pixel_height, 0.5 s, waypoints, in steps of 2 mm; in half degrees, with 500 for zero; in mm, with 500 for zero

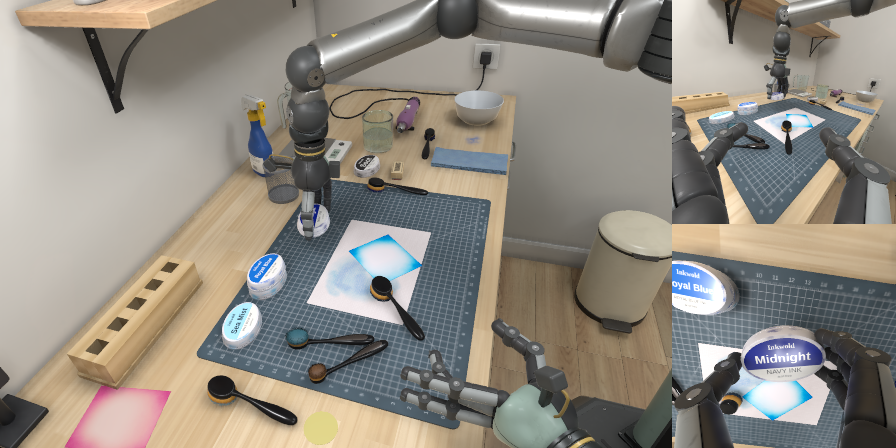R -86 564 771, -5 100 -1, 13 2 99, 92, tips 0 -56 145, 23 43 147, 0 53 146, -23 42 146. L 143 491 370, -43 0 90, 90 0 43, 84, tips 0 51 145, 23 -103 129, 0 -50 147, -23 -102 129. Camera 1393, -4 61 79, 100 7 0

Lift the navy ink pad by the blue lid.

R358240440497465501485t500540495i500479497m500470498r500481497 L470344451500500500501t500500500i500501500m500500500r500500500
